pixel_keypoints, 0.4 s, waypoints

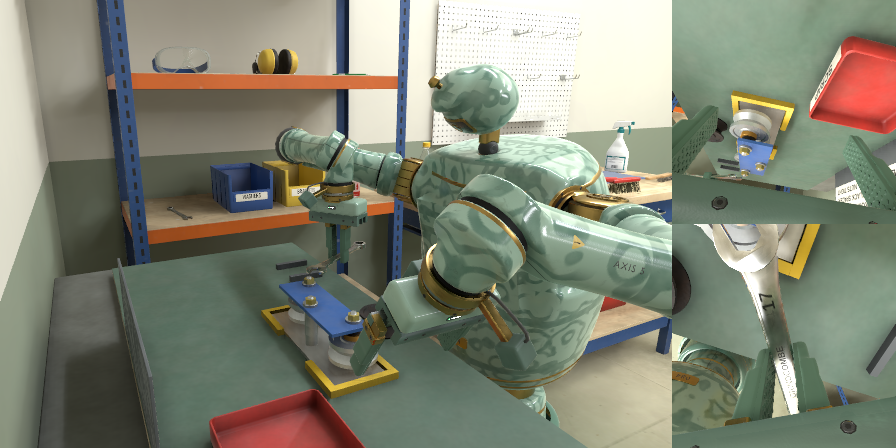R 5 65 1028, 1 97 26, -87 -12 48, 17. L 79 144 569, -24 67 70, -90 12 -43, 110. Base. Camera 446, 0 -97 -26

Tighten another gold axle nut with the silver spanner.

R500465501504551506497549498 L610595499518706499613668499 B500500500
